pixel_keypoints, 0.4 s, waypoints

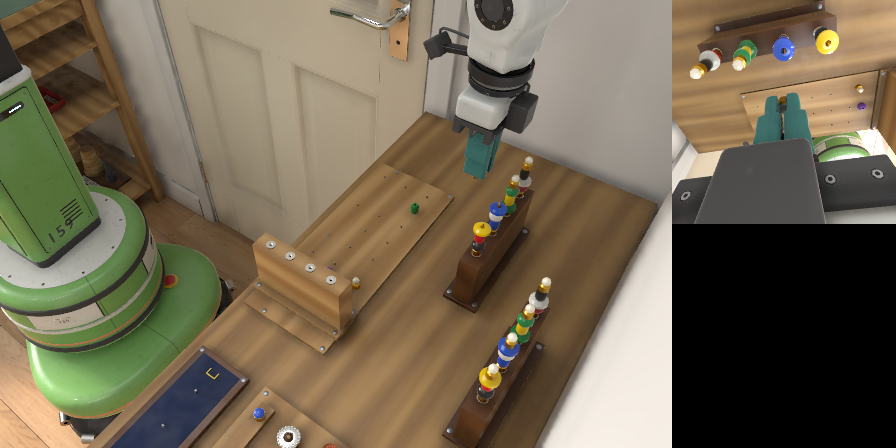R 182 -77 732, 2 66 75, -60 61 -52, 7. Base. Camera 688, -3 -67 -75

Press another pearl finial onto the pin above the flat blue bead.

R687317473670427474663442479 B500500500
